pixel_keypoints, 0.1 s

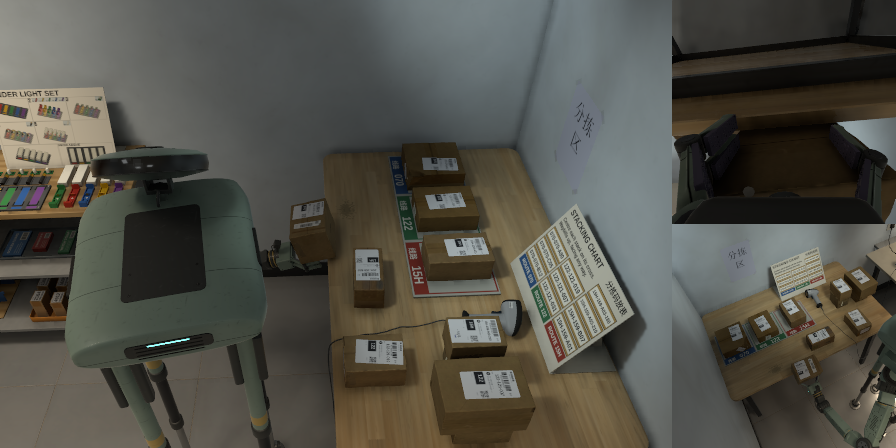R -63 87 2028, 96 -22 -16, -7 -76 65, 109. Base. Camera 1438, -1 -73 -69

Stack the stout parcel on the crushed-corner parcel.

R450549503482556503480516499 B500500500
